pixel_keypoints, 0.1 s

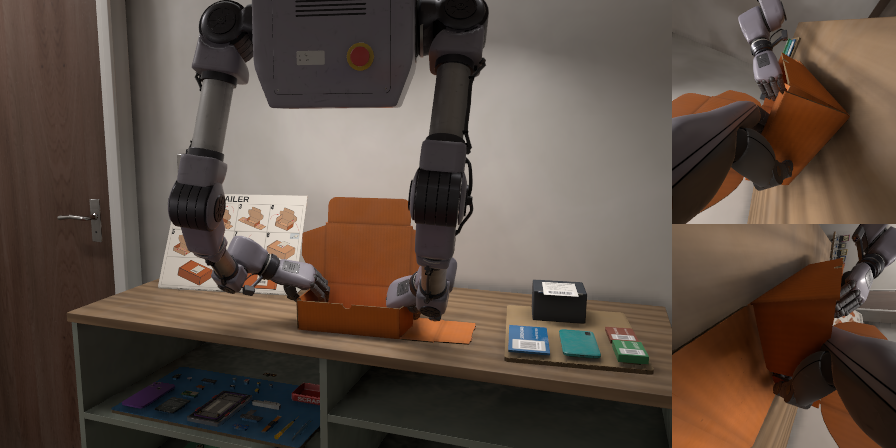R 178 222 1552, 32 52 80, -94 5 34, 0, tips 14 36 124, 21 48 125, 5 50 124, -11 50 122, -28 48 109. L -58 201 1604, 35 73 58, -93 21 30, 19, tips 12 -35 122, 22 -69 125, 5 -69 125, -13 -68 122, -32 -66 110. Base. Camera 498, -1 -99 -17

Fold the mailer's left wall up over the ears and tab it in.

R559613497574644498563643499t505530486i499486493m500494497r500496498l500500500 L460569503473620501482619504t501495498i499505499m500503499r500502500
